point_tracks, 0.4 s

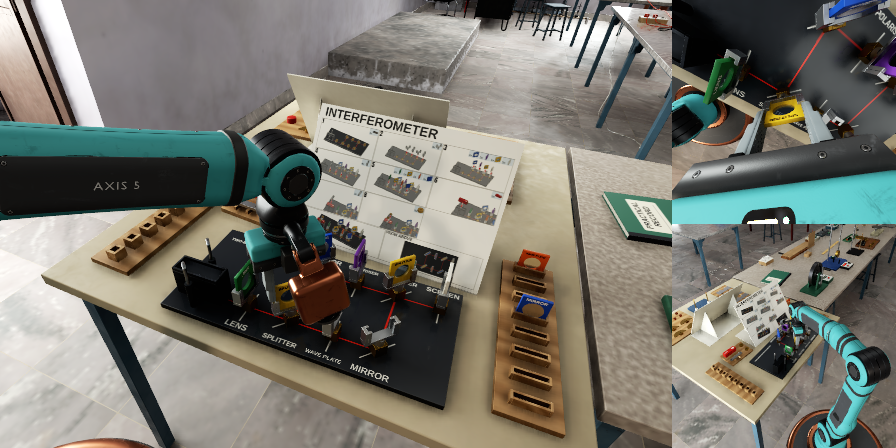R -78 105 648, -3 79 61, 91 -23 34, 49. Base. Camera 580, 3 -79 -61
0: (284.0, 229.8, 0.574)
1: (267.4, 292.7, 0.636)
2: (307.4, 280.9, 0.659)
base: (0.000, 0.000, 0.000)

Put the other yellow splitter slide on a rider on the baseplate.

0: (284.1, 230.8, 0.576)
1: (261.7, 295.1, 0.635)
2: (312.6, 280.1, 0.664)
